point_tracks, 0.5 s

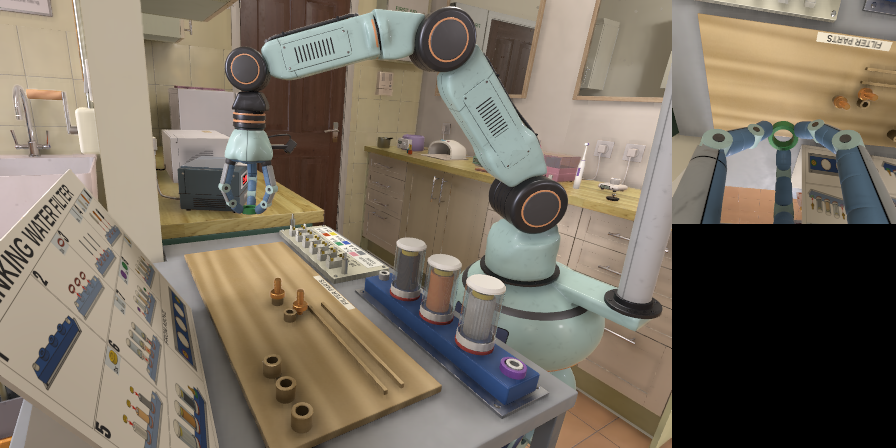R -173 -38 759, -6 95 31, 10 31 -94, 28, tips 0 -23 147, 18 11 146, -19 10 146. Base. Camera 382, 6 -95 -31
0: (248.6, 143.4, 0.721)
1: (250.2, 201.0, 0.781)
2: (247.6, 207.4, 0.736)
3: (0.000, -0.023, 0.147)
4: (0.018, 0.011, 0.146)
5: (-0.019, 0.010, 0.146)
base: (0.000, 0.000, 0.000)

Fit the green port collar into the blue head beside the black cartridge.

0: (309.0, 132.8, 0.703)
1: (306.0, 193.4, 0.756)
2: (308.3, 197.6, 0.726)
3: (0.000, -0.014, 0.143)
4: (0.008, 0.005, 0.141)
5: (-0.009, 0.004, 0.141)
